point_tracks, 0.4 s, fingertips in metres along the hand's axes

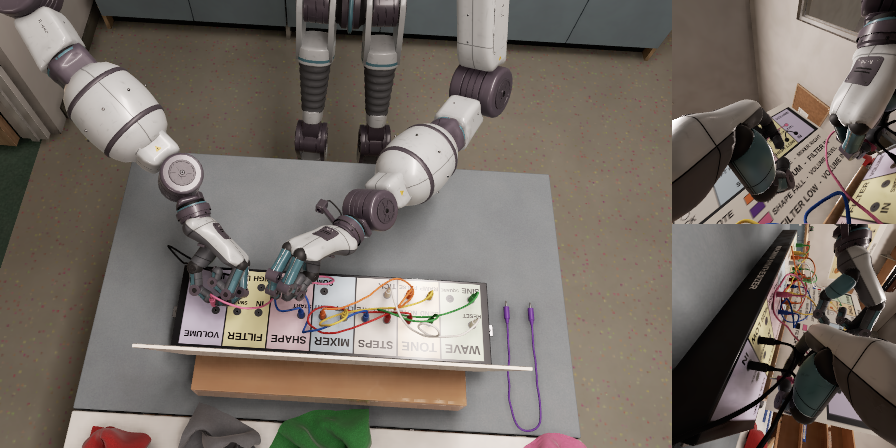R -237 156 1120, -25 96 8, 95 26 -18, 0, tips 25 42 133, 27 68 136, 9 56 78. L -99 138 1040, -46 89 2, 40 19 89, 7, tips 24 -39 133, 26 -78 135, 9 -54 93. Base. Camera 1194, 3 -43 -90
0: (226.8, 244.3, 1.110)
1: (207.4, 302.6, 1.122)
2: (216.8, 305.5, 1.118)
3 thumb: (0.025, 0.042, 0.133)
4 index: (0.027, 0.068, 0.136)
5 middle: (0.009, 0.056, 0.078)
10: (310.3, 240.5, 1.038)
11: (283.2, 300.4, 1.052)
12: (275.8, 299.3, 1.028)
13 thumb: (0.024, -0.039, 0.133)
14 index: (0.026, -0.078, 0.135)
15 middle: (0.009, -0.054, 0.093)
base: (0.000, 0.000, 0.000)

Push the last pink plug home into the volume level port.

0: (227.6, 245.1, 1.117)
1: (208.2, 303.1, 1.128)
2: (217.6, 306.1, 1.124)
3 thumb: (0.026, 0.048, 0.131)
4 index: (0.028, 0.062, 0.132)
10: (310.4, 240.2, 1.037)
11: (283.4, 300.2, 1.051)
12: (276.0, 299.2, 1.027)
13 thumb: (0.024, -0.039, 0.134)
14 index: (0.027, -0.078, 0.135)
15 middle: (0.009, -0.055, 0.092)
